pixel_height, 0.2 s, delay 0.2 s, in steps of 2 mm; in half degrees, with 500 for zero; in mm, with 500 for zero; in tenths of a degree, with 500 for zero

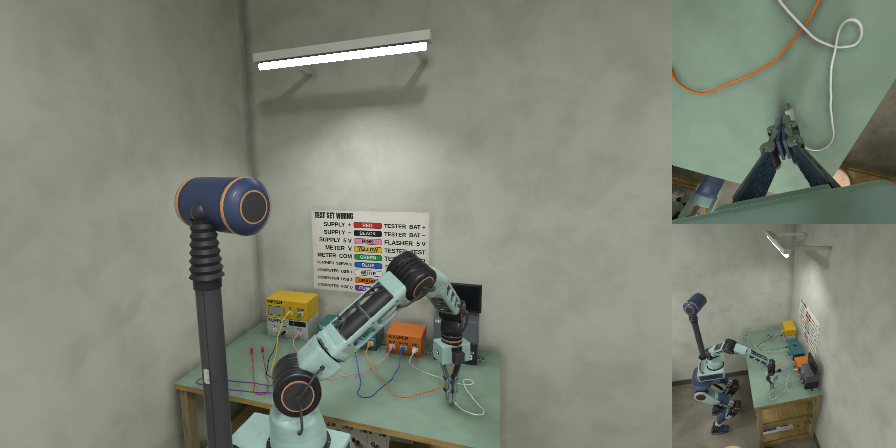R 337 736 1203, 0 100 1, 97 0 25, 0. Base. Camera 1510, 0 15 99, 100 3 0

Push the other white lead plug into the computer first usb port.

R451395386501500501517 B500500500
